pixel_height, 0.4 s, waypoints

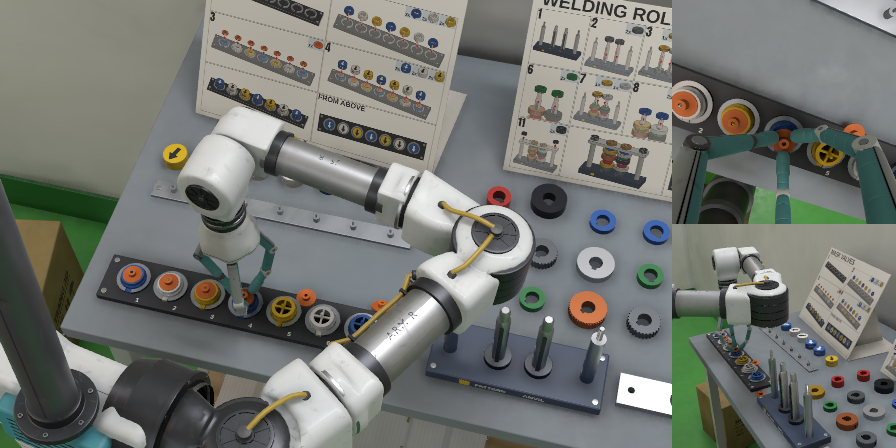R -198 1425 834, 1 100 -1, 91 -2 -42, 17, tips 0 -14 197, 13 7 198, -14 7 198. Base. Camera 1468, -4 83 56, 100 4 0

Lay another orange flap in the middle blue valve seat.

R243295037500500500485t500506498i489494496m511495496 B500500500
